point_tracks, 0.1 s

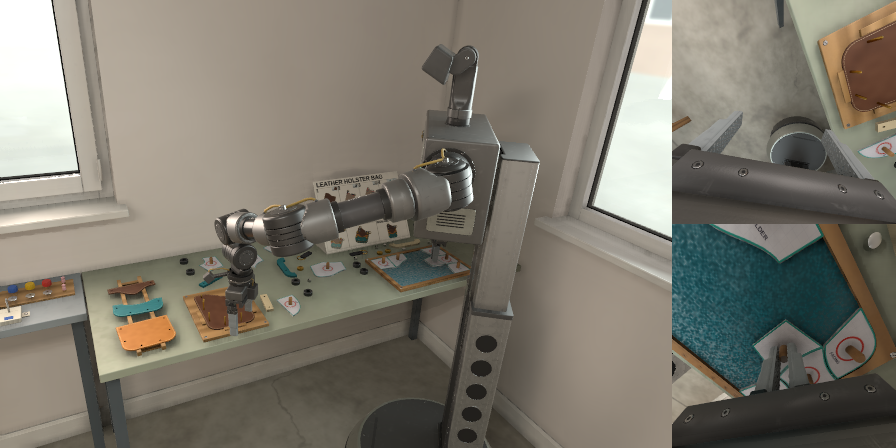R 394 133 2054, -5 91 41, -5 -41 91, 12. L -264 265 1433, -5 91 41, 17 -39 90, 110. Base. Camera 970, 5 -91 -41
0: (437.3, 229.1, 2.005)
1: (434.2, 258.1, 2.040)
2: (432.4, 254.4, 2.069)
10: (239.4, 280.6, 1.384)
11: (248.0, 305.3, 1.492)
12: (232.4, 331.4, 1.374)
base: (0.000, 0.000, 0.000)

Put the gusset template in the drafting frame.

0: (437.8, 229.4, 2.007)
1: (434.4, 257.8, 2.047)
2: (433.2, 255.4, 2.066)
10: (239.4, 280.7, 1.384)
11: (248.0, 305.3, 1.491)
12: (232.4, 331.5, 1.374)
